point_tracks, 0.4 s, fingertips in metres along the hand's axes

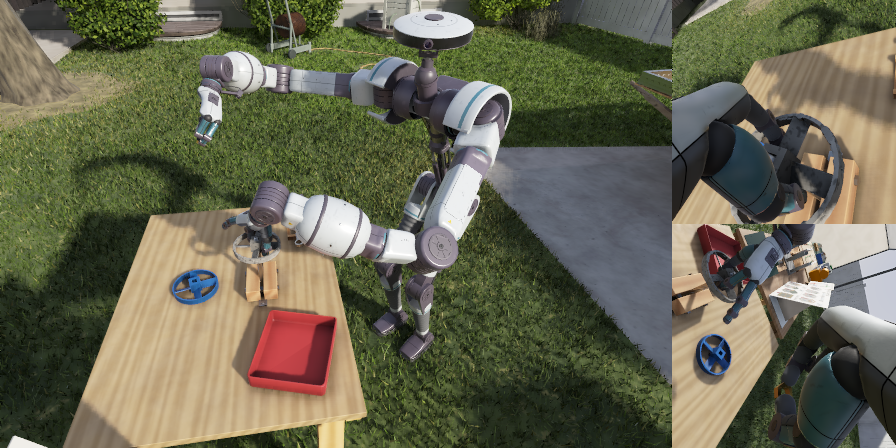R -437 -257 1266, -51 82 26, 38 48 -79, 5, tips 24 39 133, 27 72 136, 9 56 78. L -233 69 1180, 0 80 60, 74 40 -53, 88, tips 27 -29 153, 30 -86 155, 6 -189 126. Base. Camera 1786, 1 -81 -59
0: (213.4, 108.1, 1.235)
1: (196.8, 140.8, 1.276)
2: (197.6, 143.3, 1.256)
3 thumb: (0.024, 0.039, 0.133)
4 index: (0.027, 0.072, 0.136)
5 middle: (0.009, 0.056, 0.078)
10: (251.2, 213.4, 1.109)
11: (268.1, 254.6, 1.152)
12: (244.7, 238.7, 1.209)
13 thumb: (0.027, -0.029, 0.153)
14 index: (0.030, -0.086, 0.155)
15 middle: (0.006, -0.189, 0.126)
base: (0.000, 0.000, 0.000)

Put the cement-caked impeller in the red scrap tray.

0: (213.6, 107.9, 1.236)
1: (197.1, 140.8, 1.274)
2: (197.7, 142.8, 1.259)
3 thumb: (0.025, 0.047, 0.129)
4 index: (0.029, 0.064, 0.131)
10: (251.0, 211.8, 1.109)
11: (270.4, 254.8, 1.146)
12: (242.4, 236.0, 1.215)
13 thumb: (0.026, -0.012, 0.153)
14 index: (0.029, -0.097, 0.155)
